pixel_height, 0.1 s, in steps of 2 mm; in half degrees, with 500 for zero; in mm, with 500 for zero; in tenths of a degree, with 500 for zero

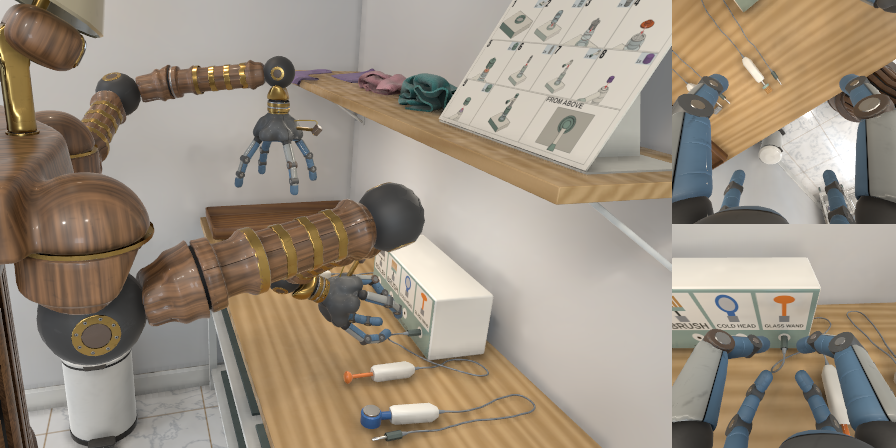R 155 658 1195, 85 46 24, -12 63 -77, 59, tips 0 -41 178, 38 0 178, 0 38 178, -38 0 178. L -140 412 1500, 0 100 0, 49 0 -87, 195, tips 0 110 179, 110 0 179, 0 -110 179, -110 0 179. Base. Camera 1559, 2 34 94, 100 -5 0

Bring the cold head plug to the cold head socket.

R385316450500500500506t500498500i505500500m500504500r495500500 L276177574500500500500 B500500500
